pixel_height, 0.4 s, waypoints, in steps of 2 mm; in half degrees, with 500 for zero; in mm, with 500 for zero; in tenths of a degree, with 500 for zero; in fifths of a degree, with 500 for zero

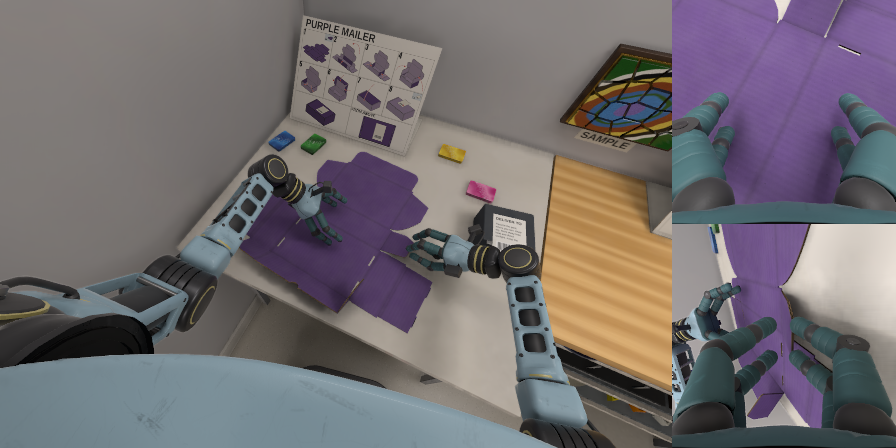R 196 645 320, -71 54 46, 45 84 -30, 11, tips 19 -14 131, 19 13 131, -19 13 131, -19 -14 131. L -3 656 406, 66 74 -8, -12 0 -99, 100, tips 19 58 131, 19 -58 131, -19 -60 131, -19 58 132. Base. Head 13 59. Camera 1513, 0 86 51, 100 0 0

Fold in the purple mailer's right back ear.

R417250429502500502501t500500500i500501500m500501500r500500500 L310245427501443495500i500500501m500501500r500500499 B500500500
